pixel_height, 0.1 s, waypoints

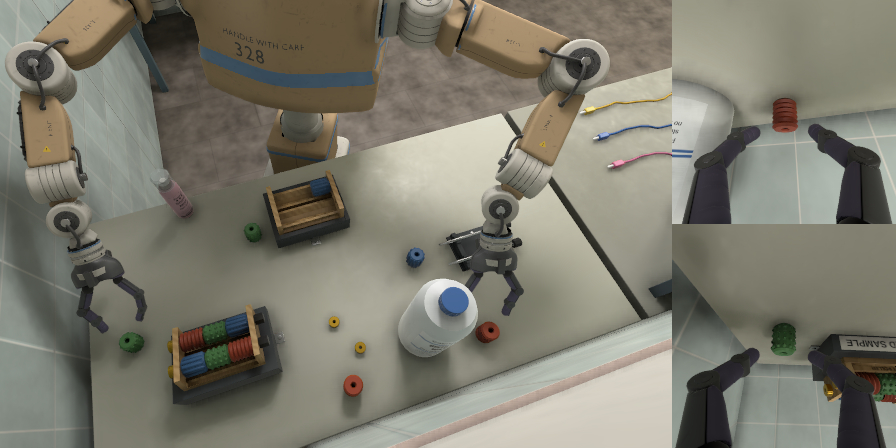R -456 817 179, 22 71 -67, 95 0 32, 56, tips 0 -37 146, 0 36 147. L 326 818 201, 4 71 -71, 100 1 6, 56, tips 0 37 146, 0 -36 147. Base. Camera 882, 0 90 45, 100 0 0

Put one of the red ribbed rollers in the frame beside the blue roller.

R120319064501500500501t500500500i500500500 L488310061500500499499t500499500i500501500 B500500500
